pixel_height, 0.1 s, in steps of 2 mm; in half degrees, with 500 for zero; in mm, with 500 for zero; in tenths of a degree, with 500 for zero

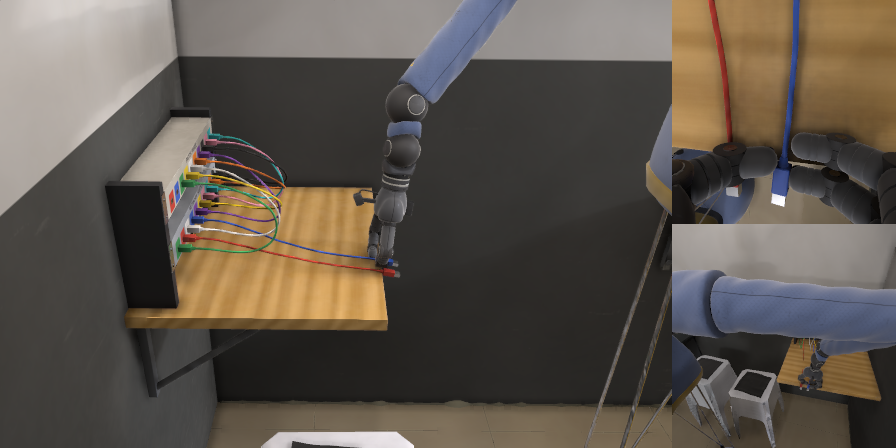R 104 705 1148, -16 97 -16, -1 16 99, 9, tips 0 -17 159, 15 15 159, -15 15 160. Base. Camera 1557, 0 47 88, 100 -1 0

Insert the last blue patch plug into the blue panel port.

R378261425500500500502t500497500i500497502m500502500 B500500500
